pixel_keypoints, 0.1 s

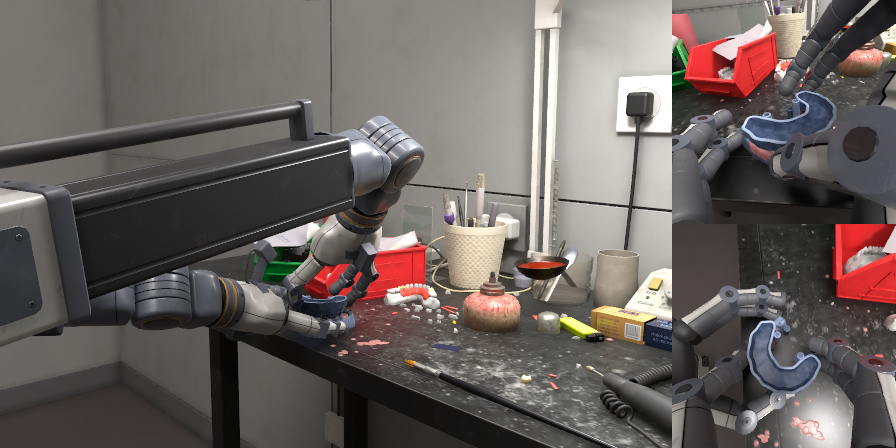R -19 98 898, -30 71 63, 81 -16 57, 60, tips 0 -42 146, 12 30 146, -12 40 147. L -29 124 910, 66 20 73, 69 23 -69, 80, tips 0 44 146, 12 -59 146, -12 -47 147. Camera 285, 0 -99 -16

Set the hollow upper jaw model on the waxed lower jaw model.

R513514500458620499510599502t500498500i500503500m500501500 L410622500499652506456620495t500494500i500500500m500509500
